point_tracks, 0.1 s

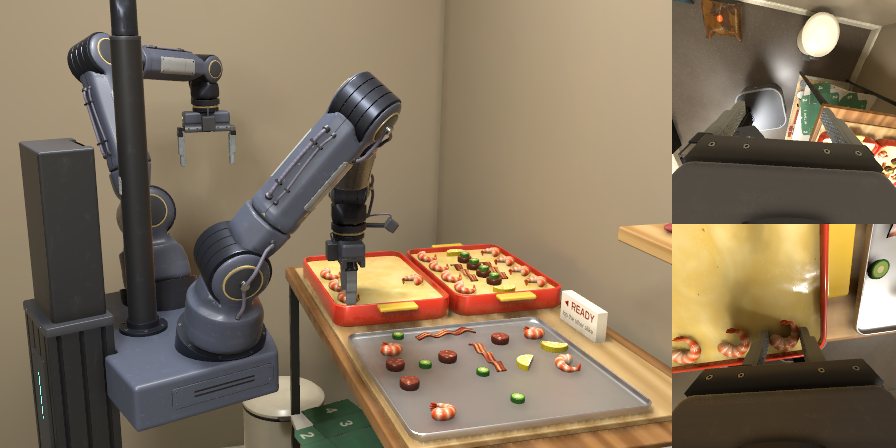R 26 143 1585, 0 97 25, 17 25 -95, 44. L -319 -159 1932, 0 97 26, 95 -8 30, 110. Base. Camera 601, 0 -97 -25
0: (347.6, 236.6, 1.555)
1: (344.6, 288.1, 1.615)
2: (350.5, 298.7, 1.554)
10: (204.7, 110.6, 1.901)
11: (232.5, 157.7, 1.952)
12: (180.2, 160.5, 1.912)
base: (0.000, 0.000, 0.000)

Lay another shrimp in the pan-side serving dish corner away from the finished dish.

0: (347.5, 236.6, 1.554)
1: (344.0, 287.1, 1.622)
2: (351.1, 299.8, 1.548)
